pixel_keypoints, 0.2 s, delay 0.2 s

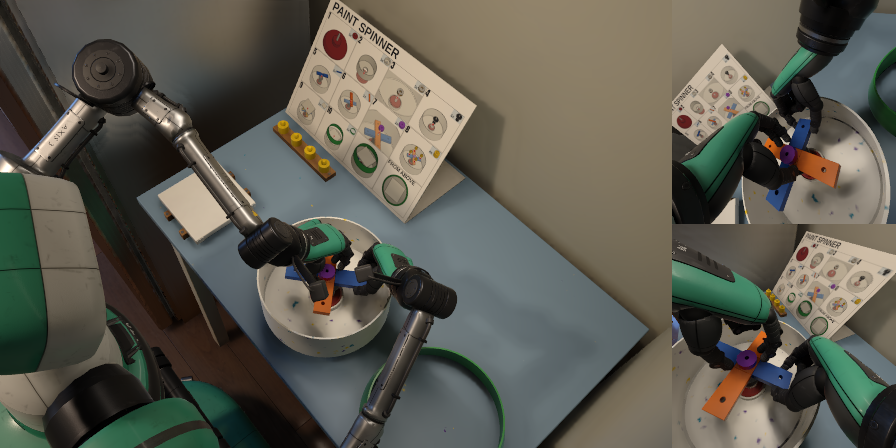R 44 101 1095, -47 43 77, 8 -85 53, 14, tips 16 26 124, 15 65 126, 7 45 63, -10 43 56, -22 42 50. L -16 83 1074, -1 52 85, -76 55 -34, 37, tips 15 -21 125, 24 -73 125, 6 -73 125, -10 -40 66, -22 -40 59. Base. Camera 1096, 1 -53 -85

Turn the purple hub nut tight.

R558543501522589504522573498t501520494i503480494m500500500r500499500l500500500 L490517500479580501500554500t500498500i500501500m500502500r500500500l500500499 B500500500
